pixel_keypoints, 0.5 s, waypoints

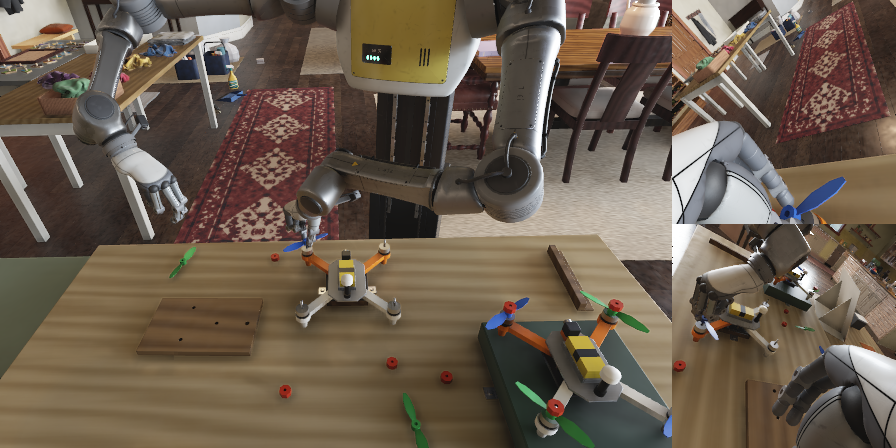R -366 -27 887, 3 81 59, 85 30 -44, 39, tips 14 23 134, 26 78 135, 7 78 135, -11 43 71. L -74 36 1010, 1 79 62, 53 52 -67, 4, tips 16 -36 134, 17 -64 136, 7 -48 72, -11 -46 63. Base. Camera 1532, -3 -80 -59

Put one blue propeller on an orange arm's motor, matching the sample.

R316407500323474502342487498t500500500m500500500r500500500 L467470511472530513468524508t502495499i501505499m500500500r500500500 B500500500
